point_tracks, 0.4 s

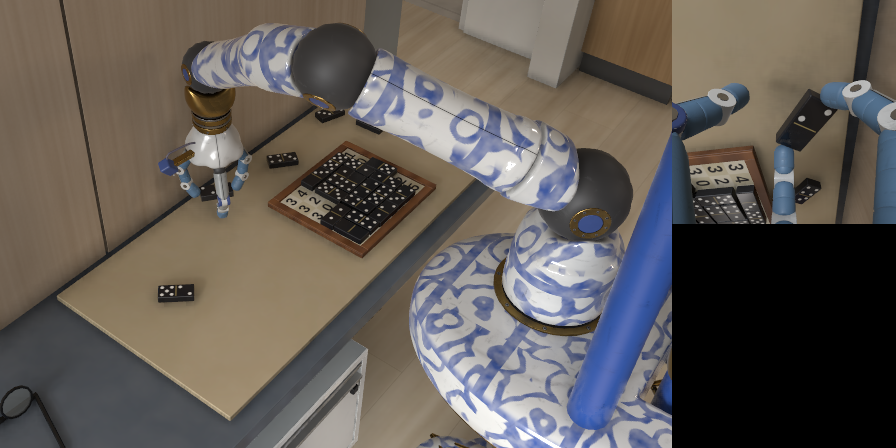R -193 -49 1420, -4 70 71, -28 -69 66, 61, tips 0 -37 146, 34 20 147, -34 20 147. Base. Camera 995, 5 -73 -68
0: (212.6, 136.9, 1.335)
1: (221.7, 210.3, 1.393)
2: (212.4, 177.0, 1.447)
3: (0.000, -0.037, 0.146)
4: (0.034, 0.020, 0.147)
5: (-0.034, 0.020, 0.147)
base: (0.000, 0.000, 0.000)

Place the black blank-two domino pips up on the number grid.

0: (264.1, 132.6, 1.344)
1: (266.1, 203.1, 1.407)
2: (278.5, 176.6, 1.451)
3: (0.000, -0.038, 0.147)
4: (0.030, 0.019, 0.147)
5: (-0.030, 0.019, 0.146)
